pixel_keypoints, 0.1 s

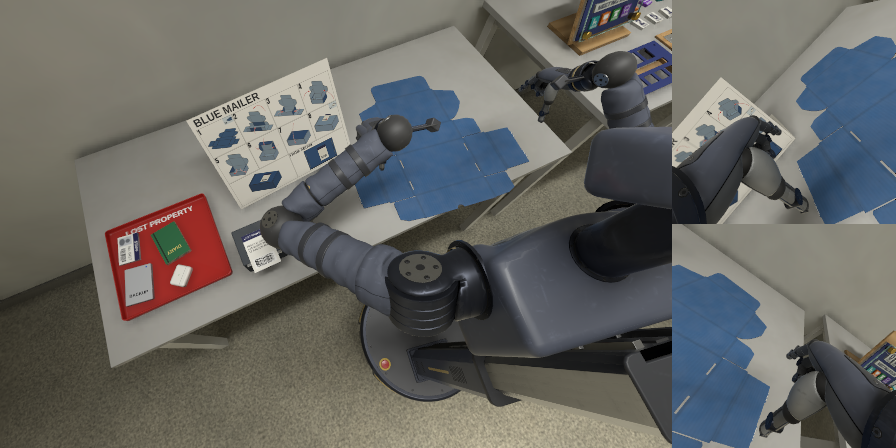R 567 -351 882, 1 38 92, -25 -89 37, 71, tips 15 -12 123, 15 105 124, 6 44 76, -10 40 69, -22 38 62. L 110 -210 849, 1 38 92, 25 89 -37, 71, tips 15 12 123, 15 -105 124, 6 -44 75, -10 -40 66, -22 -39 60. Base. Camera 880, -1 -38 -92

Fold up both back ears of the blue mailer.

R716264512696331515683303507t500514501i500488501m500500499r500501497l500500498 L543338511541400513534367506t500488501i500512501m500500501r500500500l500499501 B500500500
